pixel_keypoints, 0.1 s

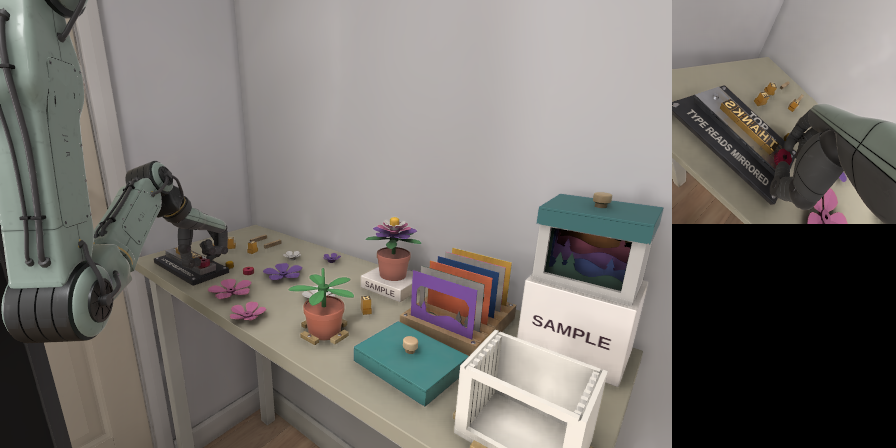R -322 100 981, 1 96 30, 55 -25 80, 9, tips 22 36 128, 24 76 130, 8 52 86, -13 48 76. Base. Camera 419, -1 -95 -30

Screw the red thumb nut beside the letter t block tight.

R364489499365561504373557495t503520491i504479490m500500496r500500498 B500500500
